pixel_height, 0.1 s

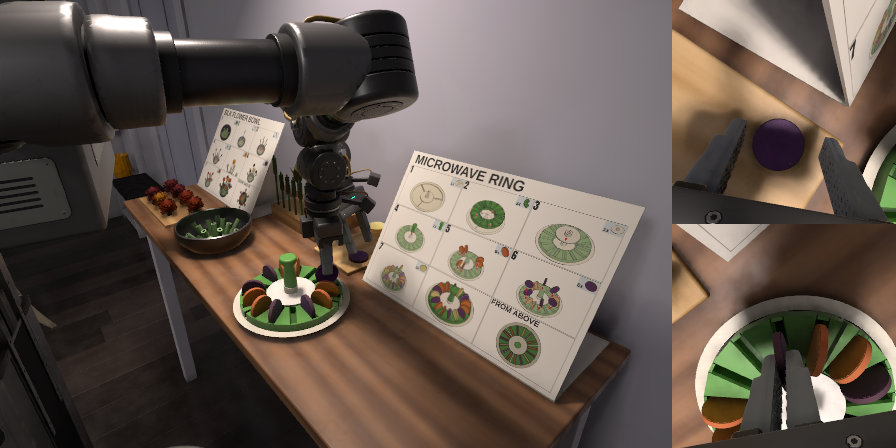R -35 424 698, 0 100 0, 23 0 -97, 6. L 38 440 827, 31 93 -22, -57 0 -82, 60. Base. Camera 497, -2 43 90, 100 4 0

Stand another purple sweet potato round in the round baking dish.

R326266071500500500501 L359242053 B500500500
